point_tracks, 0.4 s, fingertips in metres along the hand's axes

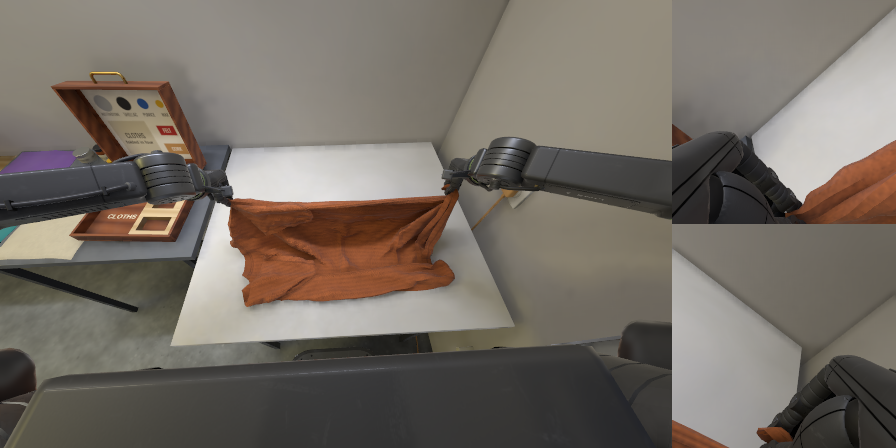R 290 -94 582, 1 52 85, 15 -84 52, 0, tips 14 28 105, 17 41 105, 3 40 106, -10 38 102, -24 75 92. L -269 -61 560, 0 53 85, 10 84 -53, 0, tips 12 -30 105, 17 -42 105, 3 -37 104, -11 -38 102, -23 -40 92. Base. Head -3 56. Camera 1425, 0 -55 -83
0: (470.3, 149.7, 0.479)
1: (447.2, 189.6, 0.577)
2: (446.4, 183.8, 0.587)
3 thumb: (0.014, 0.028, 0.105)
4 index: (0.017, 0.041, 0.105)
5 middle: (0.003, 0.040, 0.106)
6 ring: (-0.010, 0.038, 0.102)
7 little: (-0.024, 0.075, 0.092)
10: (203.4, 162.0, 0.458)
11: (226.6, 201.7, 0.554)
12: (227.8, 195.4, 0.565)
13 thumb: (0.012, -0.030, 0.105)
14 index: (0.017, -0.042, 0.105)
15 middle: (0.003, -0.037, 0.104)
16 ring: (-0.011, -0.038, 0.102)
17 little: (-0.023, -0.040, 0.092)
base: (0.000, 0.000, 0.000)
head: (-0.052, 0.980)

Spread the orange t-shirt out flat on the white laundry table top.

0: (472.4, 150.2, 0.480)
1: (448.9, 190.0, 0.577)
2: (448.0, 184.2, 0.587)
3 thumb: (0.014, 0.050, 0.097)
4 index: (0.016, 0.030, 0.100)
5 middle: (0.004, 0.034, 0.102)
6 ring: (-0.010, 0.039, 0.102)
7 little: (-0.023, 0.075, 0.092)
10: (204.9, 161.7, 0.456)
11: (227.8, 201.6, 0.553)
12: (229.0, 195.2, 0.563)
13 thumb: (0.015, -0.050, 0.097)
14 index: (0.016, -0.031, 0.100)
15 middle: (0.004, -0.035, 0.103)
base: (0.000, 0.022, -0.002)
